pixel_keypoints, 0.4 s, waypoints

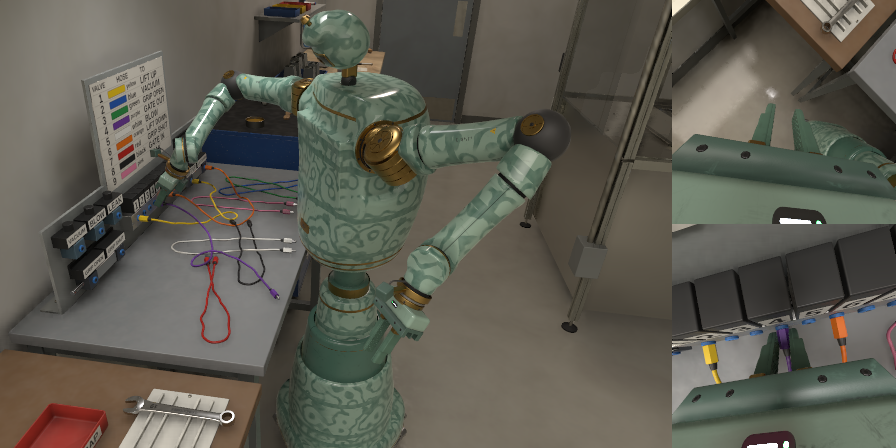R -557 -72 1598, -54 70 47, 13 -48 87, 16. L 74 246 974, -50 84 22, -40 -45 80, 25. Base. Camera 827, 5 -88 -47

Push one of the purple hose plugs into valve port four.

R340422499322469496328460503 L571614500 B500500500
